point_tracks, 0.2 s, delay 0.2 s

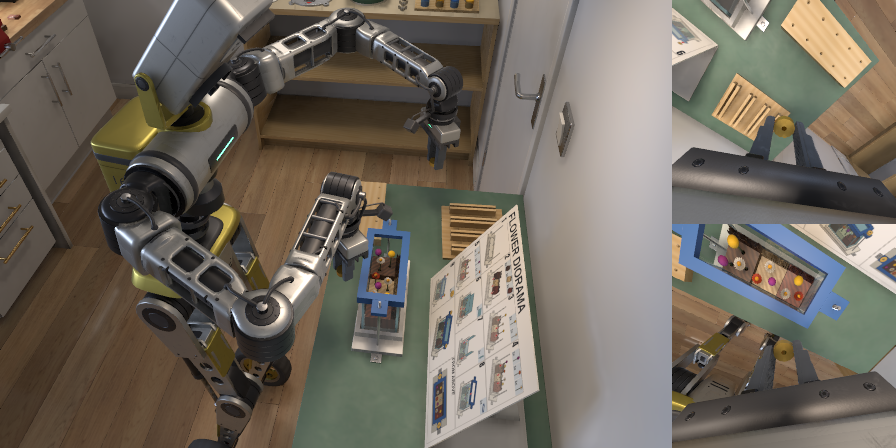R 14 90 1136, 2 71 71, 52 60 -61, 25. L 239 -154 1362, 3 70 71, -32 -67 67, 27. Base. Camera 1065, -2 -71 -71
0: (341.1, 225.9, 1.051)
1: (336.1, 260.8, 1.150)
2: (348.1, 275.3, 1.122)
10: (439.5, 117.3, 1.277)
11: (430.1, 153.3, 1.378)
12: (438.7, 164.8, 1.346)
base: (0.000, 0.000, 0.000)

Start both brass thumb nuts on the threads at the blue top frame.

0: (348.0, 227.5, 1.040)
1: (339.1, 267.9, 1.129)
2: (358.2, 272.2, 1.120)
10: (413.5, 142.4, 1.214)
11: (402.5, 181.5, 1.307)
12: (416.5, 187.6, 1.291)
